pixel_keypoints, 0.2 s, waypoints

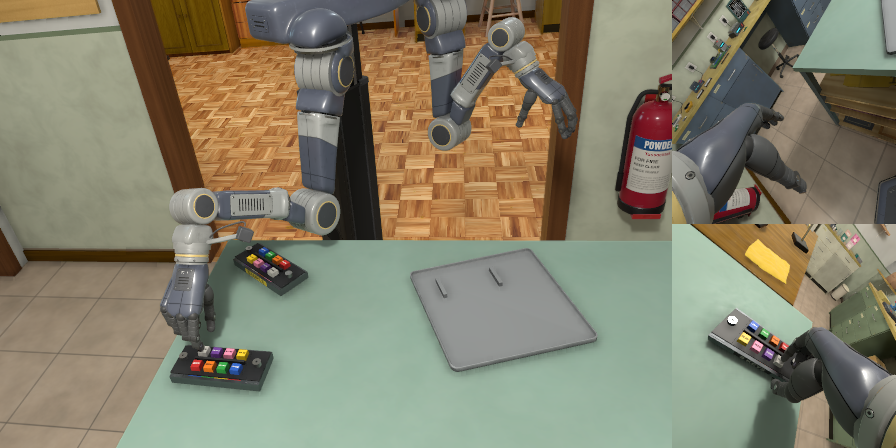R -240 204 1057, 12 82 55, -22 56 -80, 19, tips 15 23 124, 15 71 125, 6 43 74, -10 40 66, -22 39 60. L 494 -230 1381, 12 82 56, -72 -31 62, 96, tips 15 12 123, 21 -106 124, 4 -106 125, -13 -107 122, -28 -104 102. Base. Camera 775, -12 -82 -55

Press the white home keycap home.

R353590499375651502365678498t500500500i499500501m500500499r500499499l500500500 L707285500682349500727364500 B500499500
